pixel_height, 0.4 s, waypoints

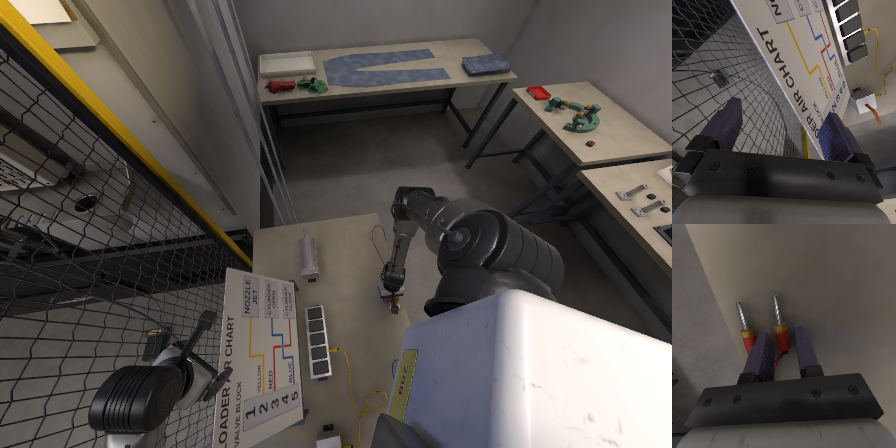R 230 1007 203, 4 96 -29, -99 0 -13, 29. L -279 558 -22, -4 98 18, 85 13 -51, 94. Base. Camera 1024, 0 87 49, 100 0 0

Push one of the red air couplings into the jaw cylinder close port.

R388297017500500500471 L203363466 B500500500
